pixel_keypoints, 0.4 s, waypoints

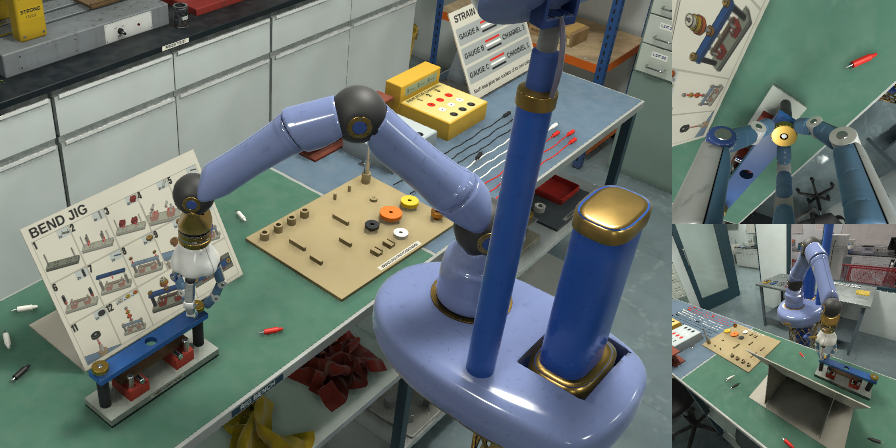R -269 153 1651, -8 82 57, 80 39 -45, 27, tips 0 -21 147, 18 11 147, -19 11 147. Base. Camera 1218, 5 -81 -58

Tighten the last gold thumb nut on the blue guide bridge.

R359543500357611499364623501t500513494i484491491m515491491
